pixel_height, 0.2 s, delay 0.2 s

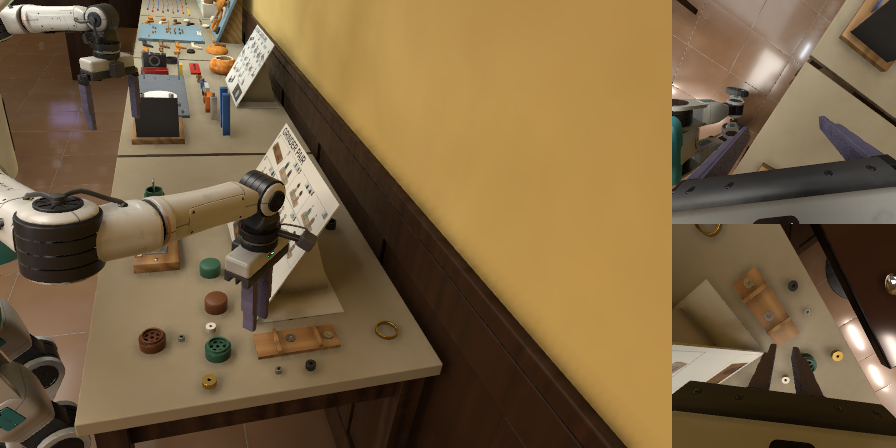R -79 626 692, -1 100 1, -43 0 -90, 29. L -550 509 1302, 0 100 -1, 52 0 86, 128. Base. Camera 693, 6 51 86, 99 -11 0

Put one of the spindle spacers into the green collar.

R279353043499496499500 L114118183500500500500 B500500500
